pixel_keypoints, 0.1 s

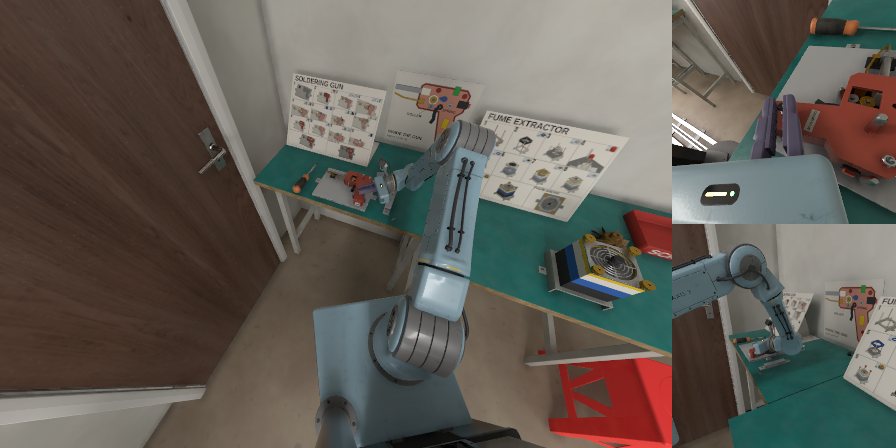R 98 -133 852, -97 21 9, -12 -81 58, 8. Head -9 55. Camera 688, 0 -57 -82

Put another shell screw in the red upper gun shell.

R556437503525449506524445499
